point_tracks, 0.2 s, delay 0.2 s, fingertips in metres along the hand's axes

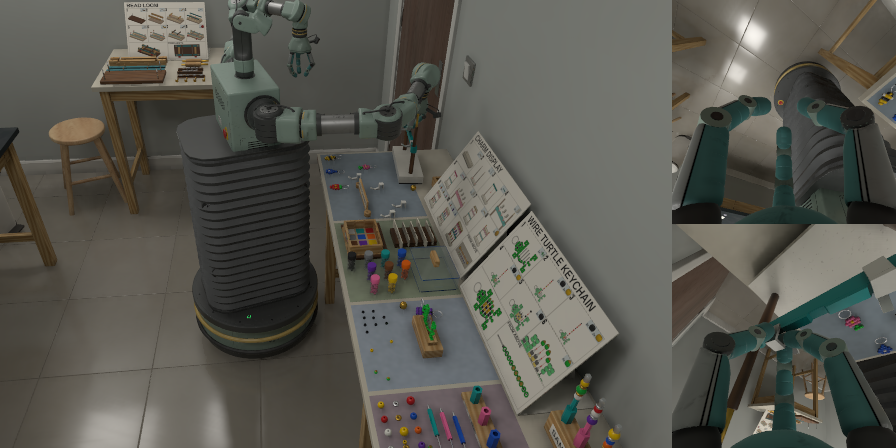R 274 -370 1994, -14 58 80, -92 22 -32, 10, tips 0 -20 148, 5 5 145, -10 7 149. L -149 -626 2185, -3 80 60, 95 21 -23, 32, tips 0 24 146, 21 -12 147, -21 -12 147. Base. Camera 1867, 3 -79 -61
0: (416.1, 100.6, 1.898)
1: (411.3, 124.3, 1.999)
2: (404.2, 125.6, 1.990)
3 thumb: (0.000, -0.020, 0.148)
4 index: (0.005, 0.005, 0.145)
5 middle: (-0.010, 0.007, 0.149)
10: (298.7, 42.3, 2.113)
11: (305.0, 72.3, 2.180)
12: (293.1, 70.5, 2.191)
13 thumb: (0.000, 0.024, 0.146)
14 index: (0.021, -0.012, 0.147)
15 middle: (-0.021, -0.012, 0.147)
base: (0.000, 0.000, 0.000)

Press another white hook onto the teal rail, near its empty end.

0: (416.1, 101.2, 1.899)
1: (410.1, 125.0, 1.999)
2: (405.4, 125.9, 1.993)
3 thumb: (0.000, -0.014, 0.145)
4 index: (0.005, 0.005, 0.146)
5 middle: (-0.008, 0.004, 0.148)
10: (298.9, 42.3, 2.113)
11: (305.1, 72.4, 2.180)
12: (293.3, 70.5, 2.192)
